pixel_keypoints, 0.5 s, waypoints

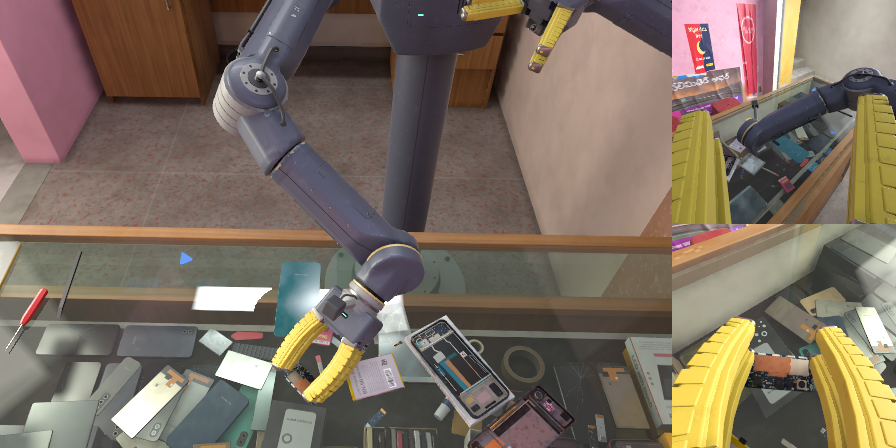R -60 244 821, -63 77 -4, -69 -54 49, 52. L 242 -282 785, -76 52 -39, -64 -68 36, 110. Camera 798, 0 -68 -74

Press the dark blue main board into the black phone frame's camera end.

R509647507475758509447715506
